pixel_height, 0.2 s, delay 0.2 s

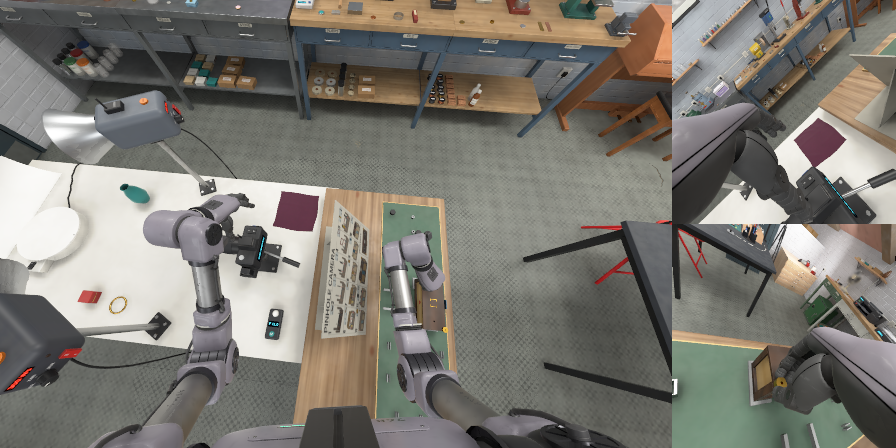R 321 825 114, 0 100 0, 75 0 -66, 10, tips 14 34 123, 22 59 125, 5 60 124, -12 43 55, -28 40 51. L -286 620 251, 0 100 0, -29 0 -96, 96, tips 15 12 123, 26 -105 124, 5 -106 125, -16 -106 122, -40 -102 103. Base. Head -3 69. Camera 939, 0 93 36, 100 0 0

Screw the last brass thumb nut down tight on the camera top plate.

R424277116500495501498t500500500r500499500l500500500 L239220319 B500500500
